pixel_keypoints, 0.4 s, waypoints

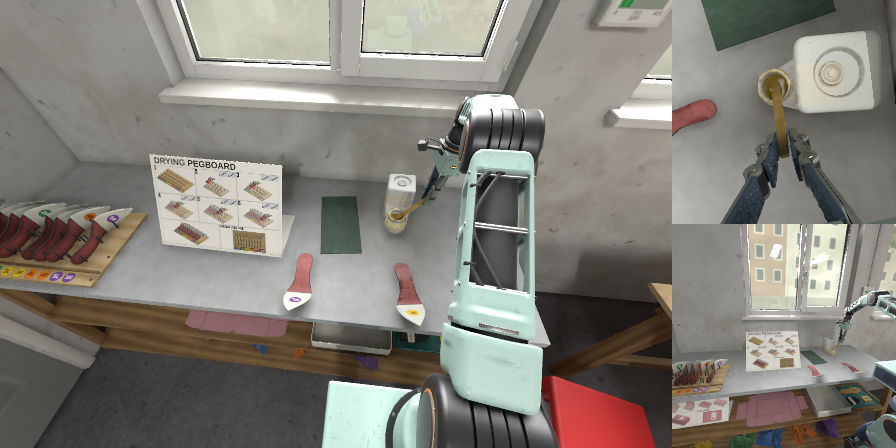R 296 -86 884, -15 67 73, 1 -74 67, 16. Base. Head 6 49. Camera 761, 0 -66 -75

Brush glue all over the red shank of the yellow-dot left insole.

R606413500590463504589455497 B500500500 E499500
